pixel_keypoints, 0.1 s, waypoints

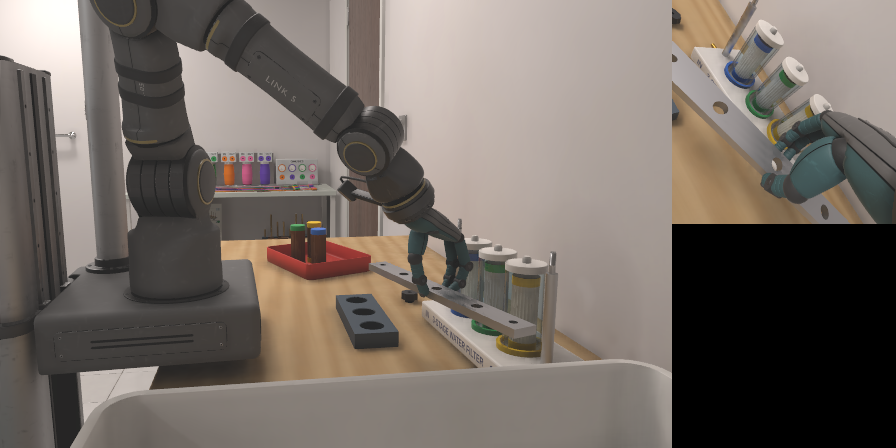R 130 82 710, 0 99 16, 90 -7 42, 25, tips 14 23 104, 20 60 105, 5 60 105. Base. Camera 328, 0 -99 -16

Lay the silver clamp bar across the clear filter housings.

R648366589635493595653492579t501518494i498491498m500490497 B500500500
